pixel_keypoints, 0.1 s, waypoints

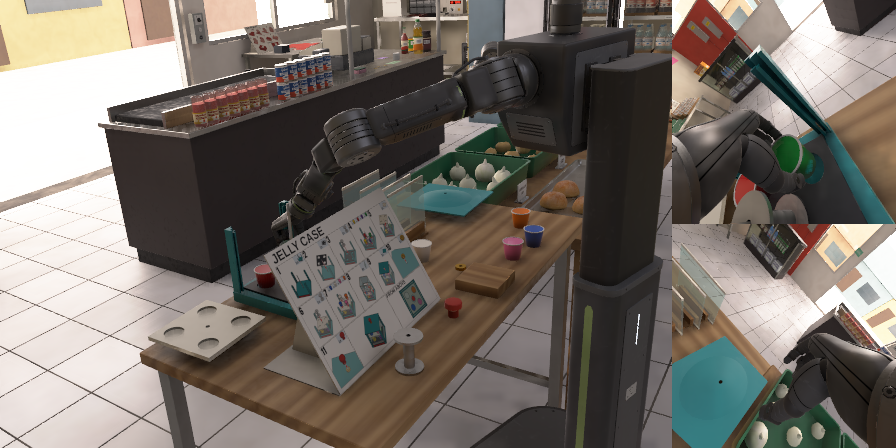R 383 -340 2030, 8 93 37, -90 -10 43, 43, tips 13 1 104, 13 77 105, 5 36 62, -8 34 55, -18 33 50. L -118 59 1678, 8 93 37, 90 10 -43, 29, tips 13 -10 104, 12 -65 105, 5 -38 53, -8 -35 47, -18 -35 43. Base. Camera 763, -8 -93 -37

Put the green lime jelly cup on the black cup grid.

R621277500634335499611335501t500499500i500501500m500500500r500500499l500500500 L449470501460536503448534499t500491499i501509499m500500501r500501501l501501501 B500500500
